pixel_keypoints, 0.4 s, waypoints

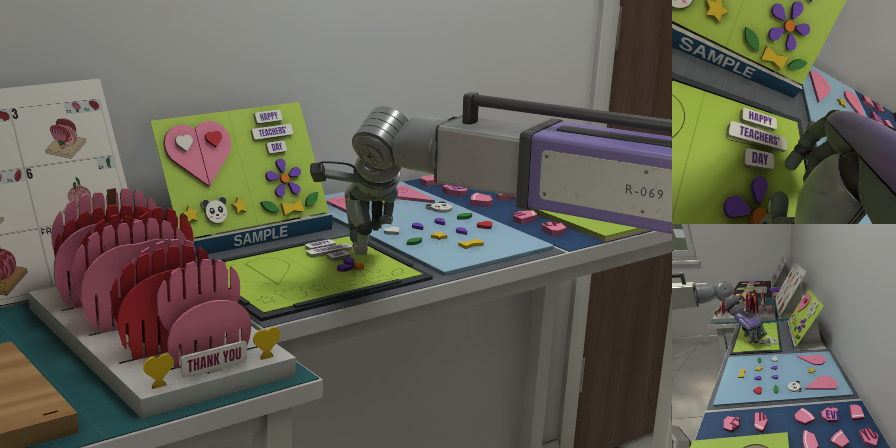R 33 38 1674, -3 95 32, -9 -32 94, 8, tips 18 28 104, 18 68 105, 6 35 85, -8 31 74, -18 32 64. Base. Camera 601, 2 -95 -33

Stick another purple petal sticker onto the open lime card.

R555399546548514545556505546t500500500i500500500m500501502r500501504l500501506 B500500500
